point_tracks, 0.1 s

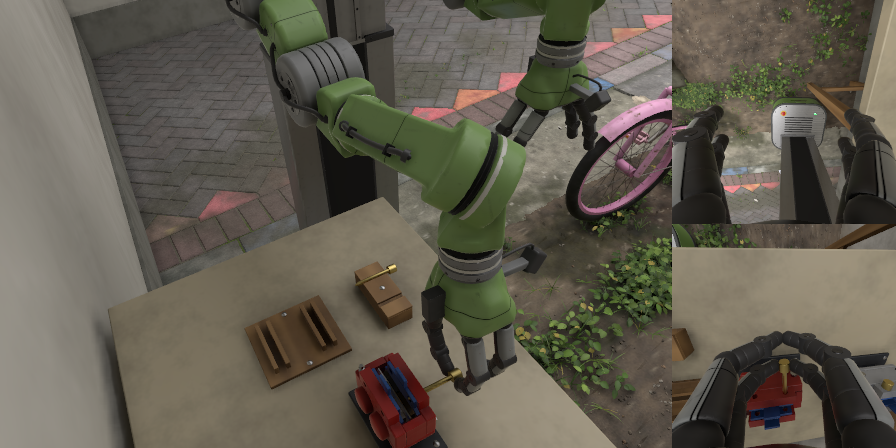R 150 162 596, 13 82 56, 42 46 -78, 0, tips 18 -7 146, 18 5 146, -18 12 147, -18 -12 147. L 310 -111 794, 11 73 67, -92 33 -21, 126, tips 18 74 147, 18 -74 147, -18 -74 147, -18 74 147. Base. Camera 613, -11 -73 -67
0: (468.3, 286.2, 0.529)
1: (461.6, 359.7, 0.603)
2: (472.4, 371.6, 0.588)
3: (0.018, -0.007, 0.146)
4: (0.018, 0.005, 0.146)
5: (-0.018, 0.012, 0.147)
6: (-0.018, -0.012, 0.147)
10: (553.6, 77.3, 0.713)
11: (498.7, 164.8, 0.778)
12: (579.4, 135.8, 0.810)
13: (0.018, 0.074, 0.147)
14: (0.018, -0.074, 0.147)
15: (-0.018, -0.074, 0.147)
16: (-0.018, 0.074, 0.147)
base: (0.000, 0.000, 0.000)

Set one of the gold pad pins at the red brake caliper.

0: (465.8, 287.6, 0.527)
1: (459.3, 361.1, 0.602)
2: (470.1, 373.0, 0.587)
3: (0.018, -0.005, 0.145)
4: (0.018, 0.002, 0.144)
5: (-0.018, 0.005, 0.145)
6: (-0.018, -0.006, 0.145)
10: (553.7, 77.4, 0.713)
11: (498.8, 164.9, 0.778)
12: (579.5, 136.0, 0.809)
